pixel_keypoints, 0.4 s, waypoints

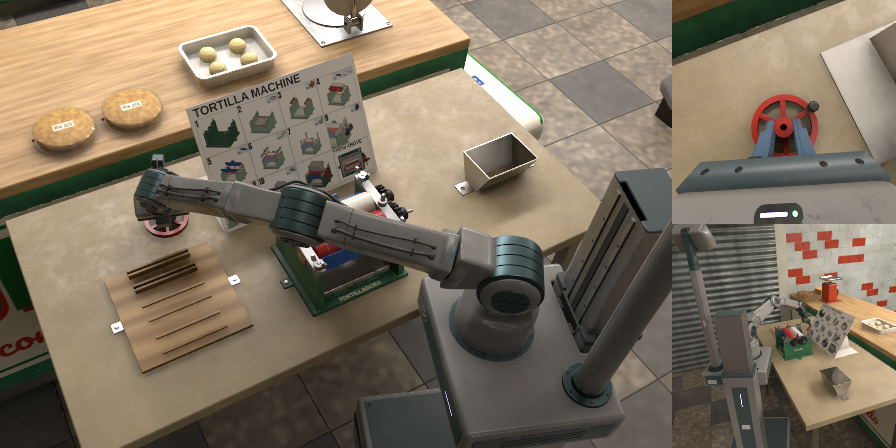R -393 -19 1644, -14 22 97, 97 -14 18, 24. Base. Camera 2103, 4 -64 -76

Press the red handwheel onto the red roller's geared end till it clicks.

R321445477319468479335465478 B500500500
